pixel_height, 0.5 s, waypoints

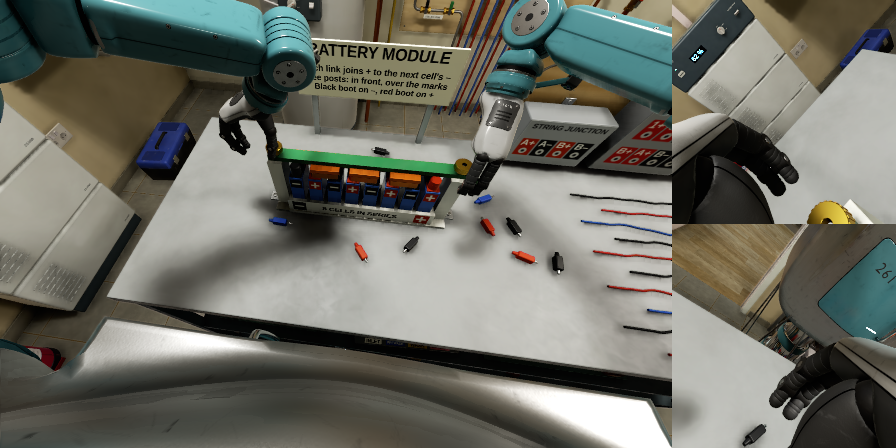R 246 365 316, 0 100 0, -43 0 -90, 44, tips 19 14 125, 24 73 125, 6 73 125. L -158 364 393, 0 100 0, 97 0 -26, 43, tips 12 -15 125, 24 -73 126, 6 -73 126. Base. Camera 538, 0 86 51, 100 0 0

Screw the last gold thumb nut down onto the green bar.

R452174172499469500492t495508499i500500500m500499500 L259135174500472500492t504493500m500499500 B500500500
